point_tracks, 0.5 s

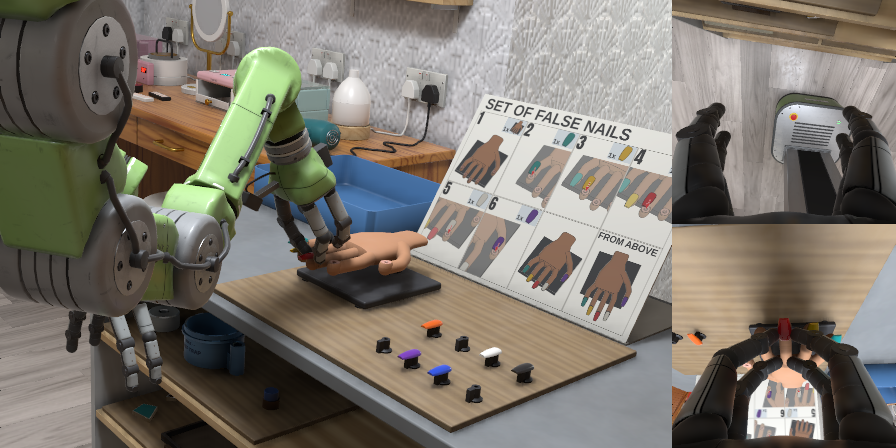R -19 28 1257, 27 81 53, -63 -27 73, 11, tips 18 -12 147, 18 15 147, -18 10 145, -18 -10 146. L -306 184 1245, -7 96 29, 72 25 -65, 126, tips 18 74 147, 18 -74 147, -18 -74 147, -18 74 147. Base. Camera 1246, 7 -95 -29
0: (296.3, 171.1, 1.194)
1: (328.4, 246.8, 1.246)
2: (314.7, 240.4, 1.268)
3: (0.018, -0.012, 0.147)
4: (0.018, 0.015, 0.147)
5: (-0.018, 0.010, 0.145)
6: (-0.018, -0.010, 0.146)
10: (111.8, 275.3, 1.211)
11: (142.4, 376.7, 1.198)
12: (82.9, 339.8, 1.293)
13: (0.018, 0.074, 0.147)
14: (0.018, -0.074, 0.147)
15: (-0.018, -0.074, 0.147)
16: (-0.018, 0.074, 0.147)
base: (0.000, 0.000, 0.000)

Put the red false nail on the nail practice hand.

0: (301.6, 172.5, 1.186)
1: (330.2, 247.7, 1.244)
2: (314.9, 238.4, 1.268)
3: (0.018, -0.015, 0.147)
4: (0.018, 0.017, 0.147)
5: (-0.018, 0.012, 0.145)
6: (-0.018, -0.012, 0.146)
10: (111.9, 275.3, 1.211)
11: (142.5, 376.7, 1.198)
12: (83.0, 339.8, 1.293)
